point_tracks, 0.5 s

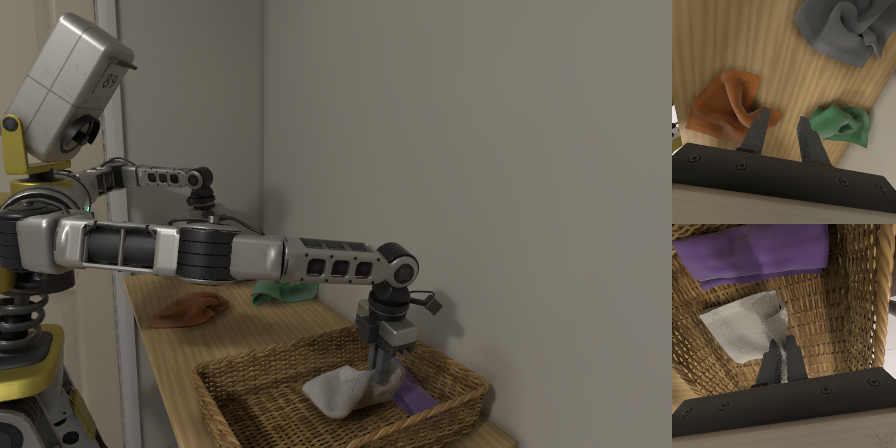R 73 263 791, -11 94 32, 49 33 -81, 8. L -379 66 1362, 9 96 26, 87 -21 45, 37. Base. Camera 532, 4 -98 -21
0: (386.1, 312.1, 0.753)
1: (371.9, 367.0, 0.803)
2: (380.8, 376.6, 0.780)
10: (203.7, 206.5, 1.331)
11: (219.5, 242.6, 1.375)
12: (201.0, 246.9, 1.350)
base: (0.000, 0.000, 0.000)

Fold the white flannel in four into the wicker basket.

0: (394.6, 330.4, 0.737)
1: (380.1, 385.9, 0.785)
2: (388.4, 395.0, 0.765)
10: (203.7, 206.5, 1.331)
11: (219.5, 242.7, 1.375)
12: (201.0, 246.9, 1.350)
